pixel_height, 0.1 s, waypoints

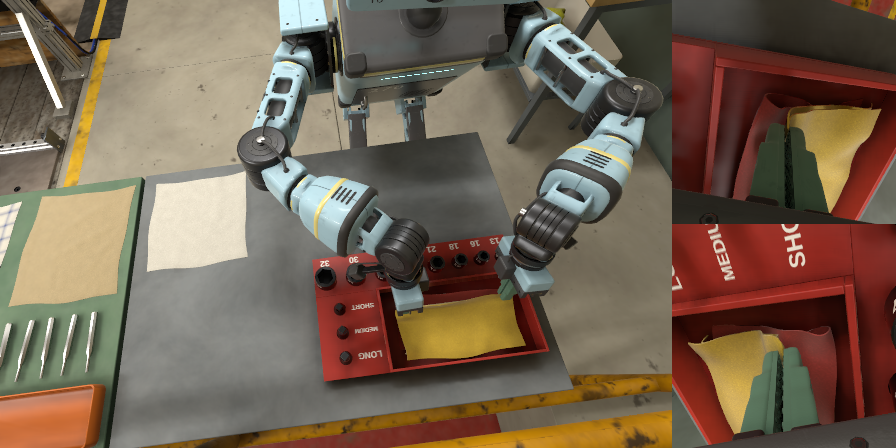R 103 723 134, 11 95 -29, -12 30 95, 2. L 316 721 161, -2 95 -32, 12 -31 -94, 2. Base. Camera 775, -5 91 41, 100 6 0

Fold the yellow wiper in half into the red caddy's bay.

R401301043503500501498 L502287045503500501498 B500500500
